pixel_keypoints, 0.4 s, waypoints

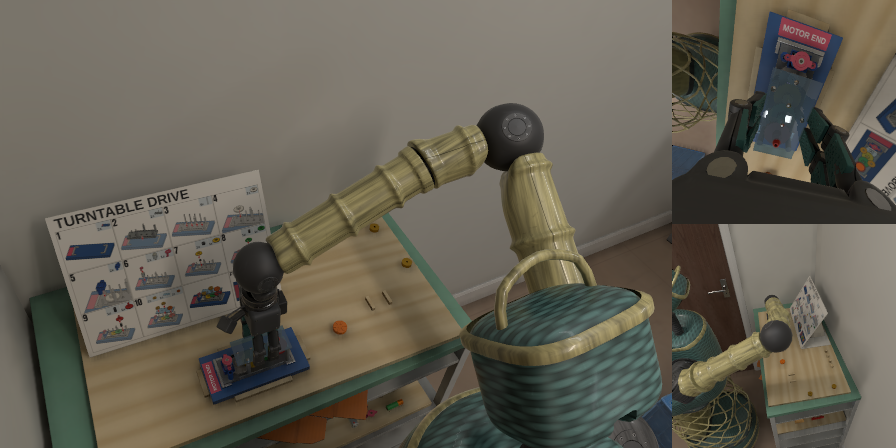R -150 234 1103, -9 70 71, -41 -68 61, 55. Camera 1059, 8 -70 -71

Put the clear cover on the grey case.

R424624506430699508419657504
